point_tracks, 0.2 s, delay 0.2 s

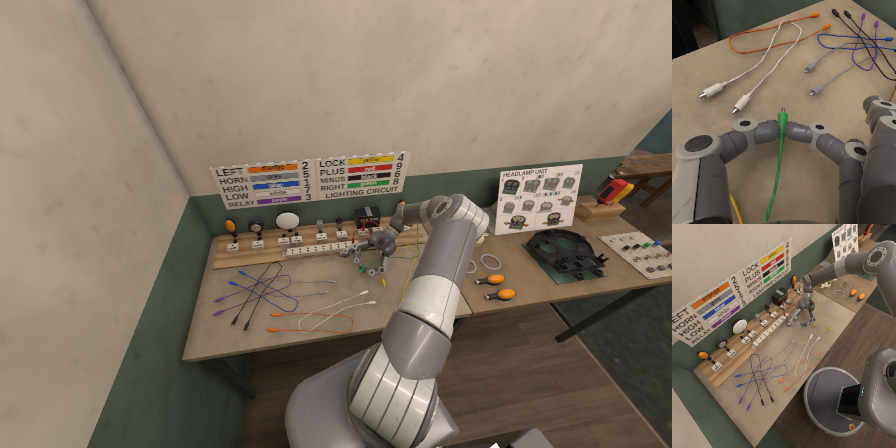R 105 181 996, -62 78 5, -73 -60 33, 4, tips 0 -16 159, 30 99 175, 0 11 161, -30 96 176. Base. Camera 890, 0 -71 -71
0: (379.9, 244.8, 0.990)
1: (363.4, 270.0, 0.992)
2: (358.8, 266.0, 1.000)
3: (0.000, -0.016, 0.159)
4: (0.030, 0.099, 0.175)
5: (0.000, 0.011, 0.161)
6: (-0.030, 0.096, 0.176)
base: (0.000, 0.000, 0.000)

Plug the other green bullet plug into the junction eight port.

0: (379.9, 241.0, 0.977)
1: (362.8, 266.0, 0.985)
2: (358.9, 262.7, 0.990)
3: (0.000, -0.008, 0.154)
4: (0.030, 0.096, 0.176)
5: (0.000, -0.002, 0.153)
6: (-0.030, 0.094, 0.177)
